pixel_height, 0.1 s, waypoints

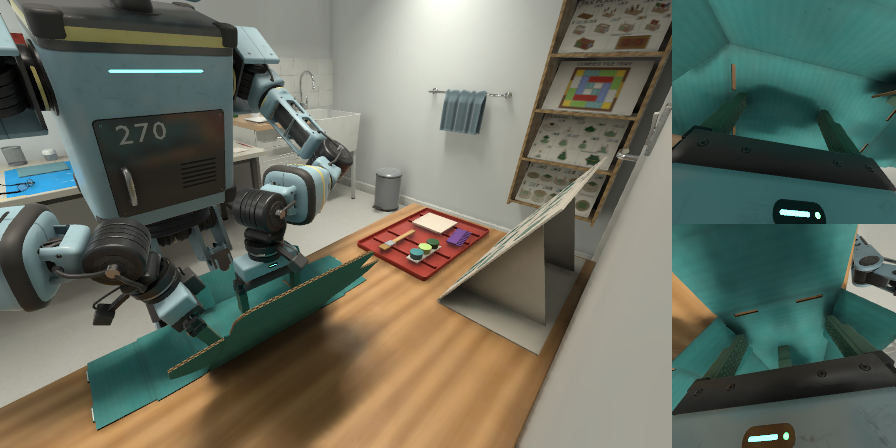R -230 413 410, 30 91 27, -65 -1 76, 109. L -127 427 479, 1 100 -1, -77 0 -64, 99. Base. Camera 442, 0 45 89, 100 -1 0

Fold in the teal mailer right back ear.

R208324027500500500501 L272306002501501500501 B500500500
